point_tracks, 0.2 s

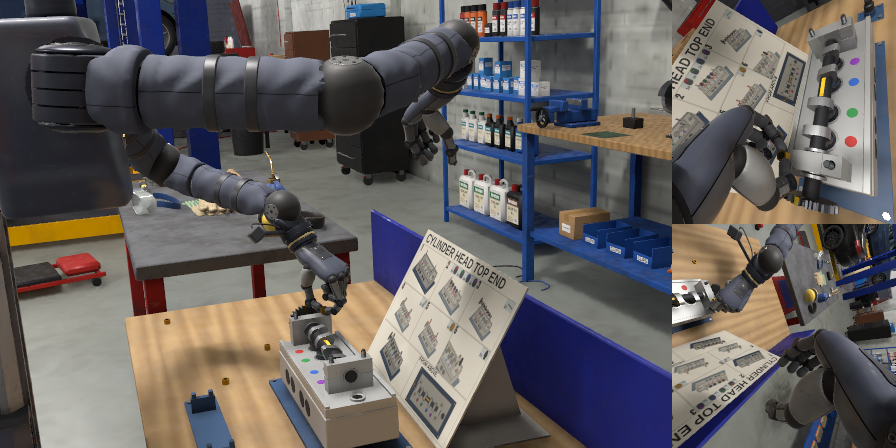R 172 -114 1359, 37 82 44, -66 -10 75, 44, tips 15 17 124, 21 76 126, 4 76 125, -12 77 122, -27 78 110. L -20 173 1533, 5 97 24, -81 -10 58, 2, tips 17 -34 106, 19 -57 108, 6 -43 68, -10 -40 60, -21 -40 55. Base. Camera 1452, -5 -97 -23
0: (413.5, 93.3, 1.307)
1: (450.7, 157.1, 1.335)
2: (422.4, 155.5, 1.383)
3: (0.015, 0.017, 0.124)
4: (0.021, 0.076, 0.126)
5: (0.004, 0.076, 0.125)
6: (-0.012, 0.077, 0.122)
7: (-0.027, 0.078, 0.110)
10: (321.4, 253.2, 1.504)
11: (320.0, 312.3, 1.539)
12: (329.1, 314.2, 1.527)
13: (0.017, -0.034, 0.106)
14: (0.019, -0.057, 0.108)
15: (0.006, -0.043, 0.068)
16: (-0.010, -0.040, 0.060)
17: (-0.021, -0.040, 0.055)
base: (0.000, 0.000, 0.000)

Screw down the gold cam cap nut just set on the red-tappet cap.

0: (413.4, 93.3, 1.307)
1: (450.6, 157.0, 1.335)
2: (422.3, 155.5, 1.383)
3: (0.015, 0.016, 0.124)
4: (0.021, 0.077, 0.126)
5: (0.004, 0.077, 0.125)
6: (-0.012, 0.076, 0.122)
7: (-0.027, 0.079, 0.110)
10: (321.8, 253.4, 1.503)
11: (322.2, 312.1, 1.540)
12: (328.0, 314.8, 1.524)
13: (0.019, -0.042, 0.102)
14: (0.020, -0.047, 0.103)
15: (0.006, -0.043, 0.065)
16: (-0.010, -0.040, 0.057)
17: (-0.021, -0.040, 0.053)
